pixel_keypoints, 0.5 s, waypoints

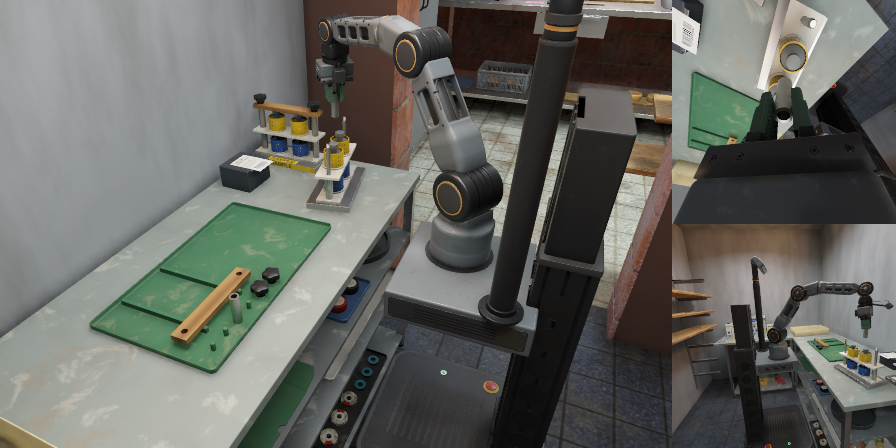R -4 -368 1435, -1 78 63, 95 -18 24, 20. Base. Camera 1575, -2 -84 -55

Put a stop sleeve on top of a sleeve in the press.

R506244548502303549512303544 B500500500
